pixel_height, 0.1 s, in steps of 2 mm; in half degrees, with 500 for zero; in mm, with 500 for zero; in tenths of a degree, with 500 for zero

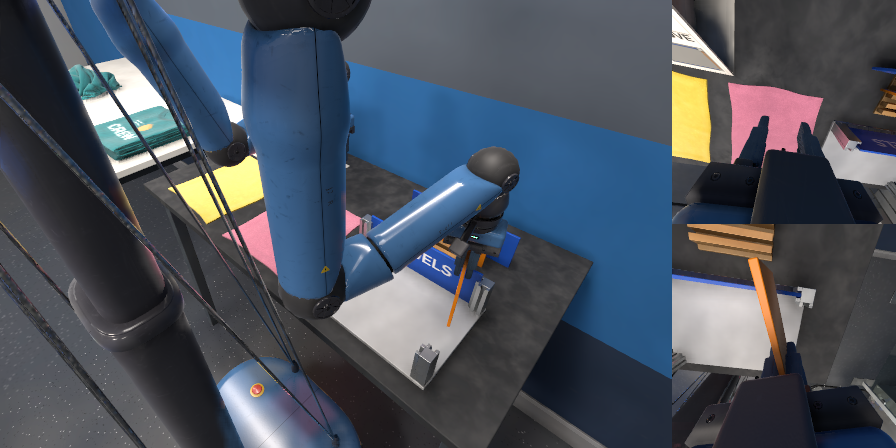R 241 524 494, 3 100 4, 91 -1 -42, 10. L -6 514 928, 0 100 0, 73 0 -69, 42. Base. Camera 1502, -1 64 77, 100 1 0

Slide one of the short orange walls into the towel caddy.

R466281488501526501490 L335154494 B500500500
